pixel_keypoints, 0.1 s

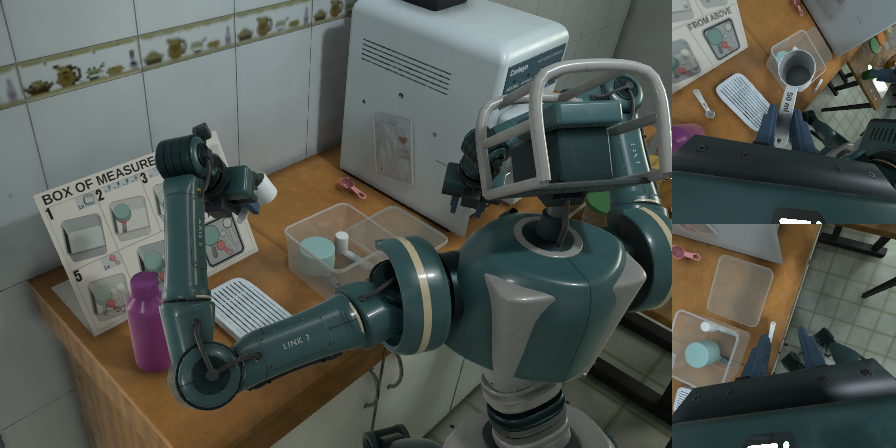R 266 -30 1274, 4 49 87, 96 21 -16, 39. L -154 -28 1069, 30 31 90, 95 -9 -29, 19. Base. Camera 956, 6 -80 -59

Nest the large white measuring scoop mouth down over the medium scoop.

R637428501614472501643481501 L378435501418473502403475500 B498505511
